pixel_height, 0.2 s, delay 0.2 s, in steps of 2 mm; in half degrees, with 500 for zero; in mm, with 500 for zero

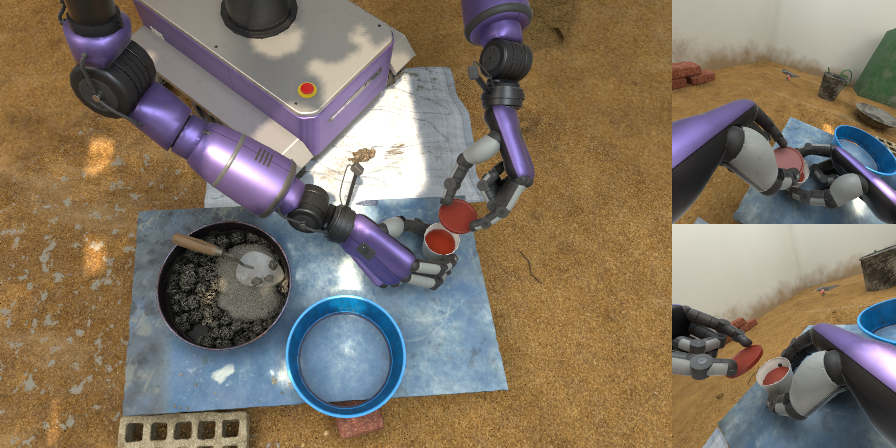R 253 1111 434, 78 55 31, 41 -7 -91, 68, tips 27 33 218, 41 130 219, 11 125 219, -18 75 98, -39 74 89. L 299 998 480, -55 67 -50, -67 0 74, 36, tips 27 -40 217, 27 -125 219, 11 -79 109, -18 -75 98, -39 -74 89. Camera 1242, 1 91 41, 100 -1 0

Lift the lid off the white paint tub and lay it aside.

R434245066500500500485t502531493i499487498m499484496r500501500l501500500 L460194109506496493485t502475494i503525494m500500500r500500500l501500500
